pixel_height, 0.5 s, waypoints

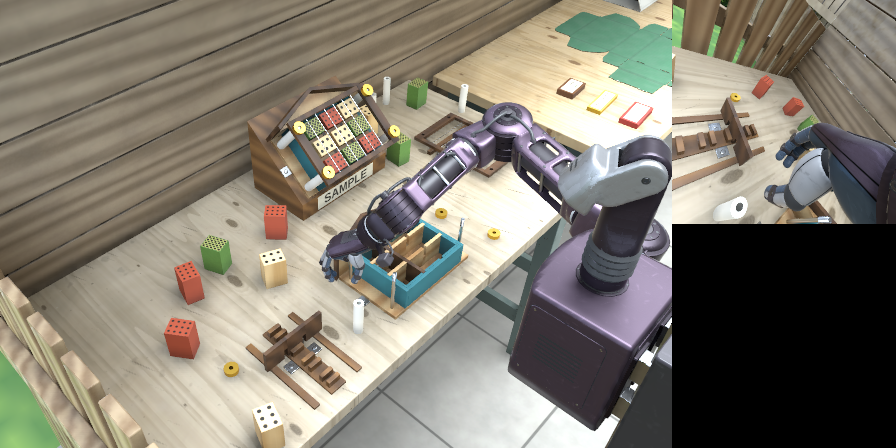R 10 930 866, 0 100 -1, -97 1 26, 30, tips 13 18 105, 20 61 106, 5 60 105, -8 34 55, -18 33 50. Base. Camera 1076, 0 67 74, 100 0 0

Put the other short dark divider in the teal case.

R298305129501552501499t500500500i500500500m500500500r500500500l500500500 B500500500
